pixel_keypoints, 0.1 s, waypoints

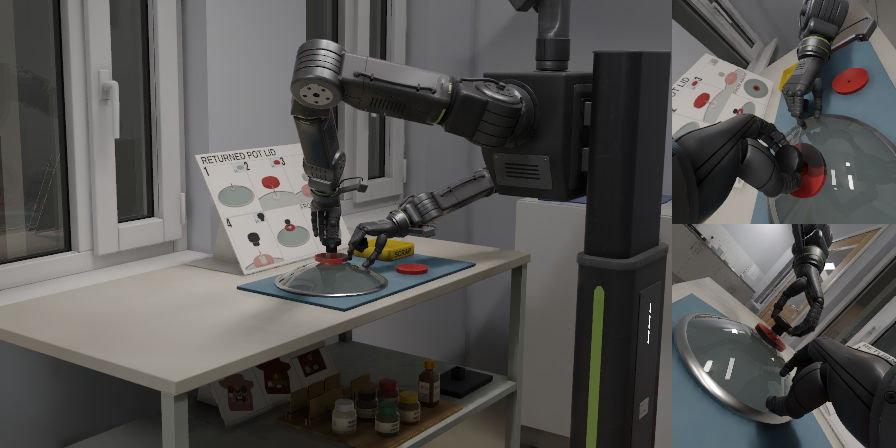R 49 81 2096, -48 87 -7, -77 -46 -44, 18, tips 13 18 105, 13 61 106, 5 36 63, -8 34 56, -18 33 50. L -8 35 2010, 0 99 17, -3 17 -99, 34, tips 13 -17 104, 18 -64 105, 3 -64 105, -10 -59 102, -23 -60 92. Base. Camera 494, 0 -98 -18

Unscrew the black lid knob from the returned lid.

R546484500528561500512548499t502496500i499500500m500500500r500500500l500500500 L496440500498525504492520497t500489498i499508499m501504499r500499500l500499500 B500500500
